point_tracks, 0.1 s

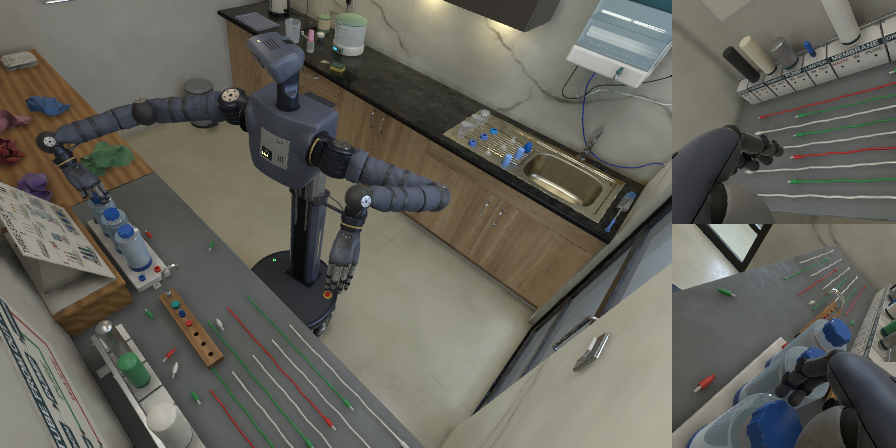R -858 -100 1345, -10 67 73, 86 43 -27, 57, tips 15 11 124, 24 82 126, 6 83 126, -10 40 66, -22 39 60. L -2 132 1058, -11 67 74, 25 -70 67, 96, tips 15 12 123, 21 -106 124, 4 -106 125, -13 -107 122, -28 -104 102. Base. Camera 2079, 11 -67 -74
0: (83.7, 169.3, 1.257)
1: (89.5, 190.9, 1.355)
2: (104.1, 199.6, 1.334)
3: (0.015, 0.011, 0.124)
4: (0.024, 0.082, 0.126)
5: (0.006, 0.083, 0.126)
6: (-0.010, 0.040, 0.066)
7: (-0.022, 0.039, 0.060)
10: (339.0, 242.9, 0.969)
11: (339.1, 253.9, 1.096)
12: (328.8, 286.1, 1.019)
13: (0.015, 0.012, 0.123)
14: (0.021, -0.106, 0.124)
15: (0.004, -0.106, 0.125)
16: (-0.013, -0.107, 0.122)
17: (-0.028, -0.104, 0.102)
base: (0.000, 0.000, 0.000)

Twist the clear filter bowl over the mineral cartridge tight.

0: (83.8, 169.2, 1.258)
1: (89.5, 190.7, 1.357)
2: (104.2, 199.4, 1.336)
4: (0.024, 0.083, 0.126)
6: (-0.010, 0.040, 0.065)
7: (-0.021, 0.039, 0.060)
10: (339.0, 242.5, 0.969)
11: (339.1, 253.6, 1.097)
12: (328.8, 285.7, 1.019)
